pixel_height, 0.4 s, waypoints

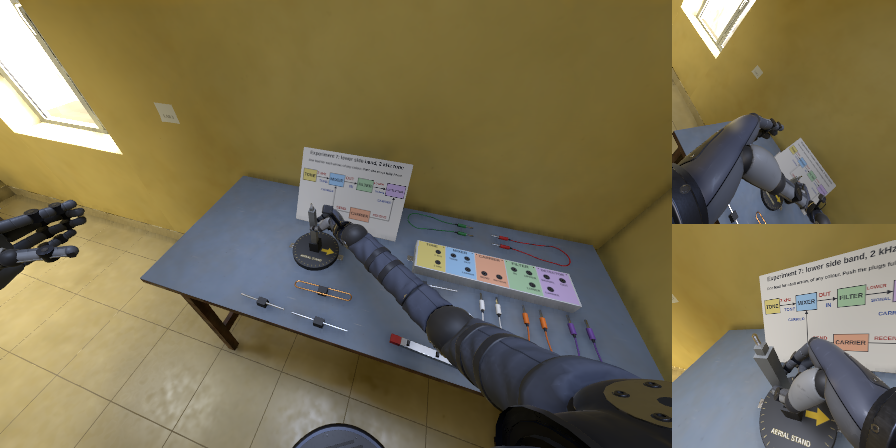R -71 606 593, -75 62 25, 30 -2 95, 7, tips 16 30 124, 16 60 126, 7 45 63, -10 43 56, -22 41 51. L -394 264 251, 79 11 60, 61 -4 -79, 96, tips 15 12 123, 21 -106 124, 4 -106 125, -13 -107 122, -28 -104 102. Base. Head -12 45. Camera 755, 0 71 70, 100 0 0

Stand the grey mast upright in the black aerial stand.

R315229124500500500493t503520493i503481492m500500500r500500500l501499501 L066227492 B500500499
